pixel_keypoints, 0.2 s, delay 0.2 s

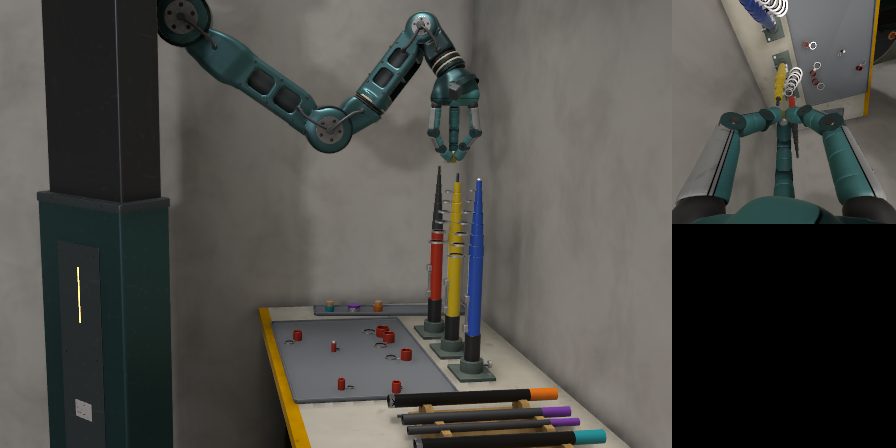R 228 -137 1657, 0 98 18, -79 -11 60, 5, tips 0 -11 151, 9 5 151, -10 6 151. Base. Camera 548, 1 -99 -17

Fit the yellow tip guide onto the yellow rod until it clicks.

R623309500625403501616401498t500507497i490495495m509495495 B500500500
